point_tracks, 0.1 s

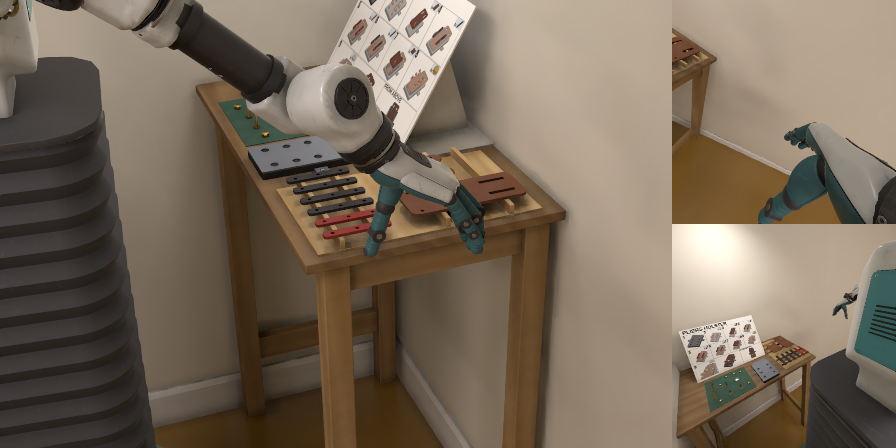R 99 20 1266, 2 87 49, 98 -12 16, 96, tips 15 -12 123, 21 106 124, 4 106 125, -13 107 122, -28 104 102. Base. Camera 851, -4 -87 -50
0: (421.4, 147.4, 1.207)
1: (371.4, 246.0, 1.256)
2: (467.1, 234.2, 1.275)
3: (0.015, -0.012, 0.123)
4: (0.021, 0.106, 0.124)
5: (0.004, 0.106, 0.125)
6: (-0.013, 0.107, 0.122)
7: (-0.028, 0.104, 0.102)
base: (0.000, 0.000, 0.000)

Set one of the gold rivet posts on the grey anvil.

0: (407.5, 156.2, 1.200)
1: (354.8, 253.8, 1.248)
2: (451.4, 244.6, 1.268)
